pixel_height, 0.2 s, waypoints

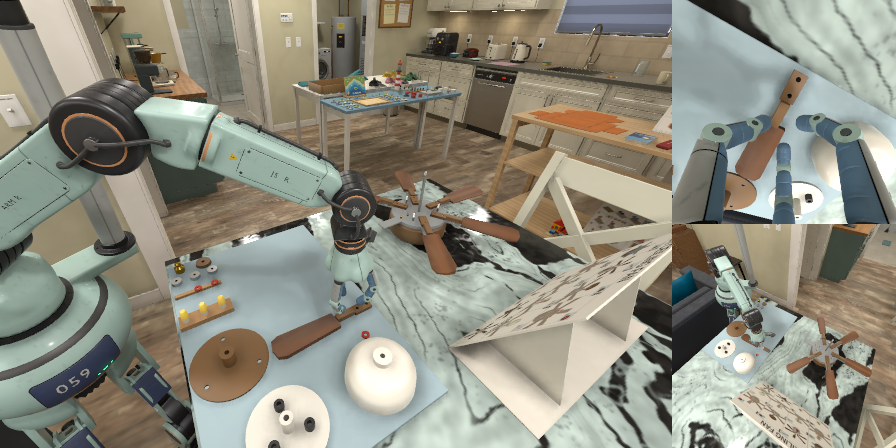R 25 503 441, 0 100 0, 46 0 -89, 34, tips 0 -25 147, 21 12 147, -22 12 147. Base. Camera 574, 0 57 82, 100 0 0

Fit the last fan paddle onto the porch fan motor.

R348301060501500499501i500500500m500500500 B500500500
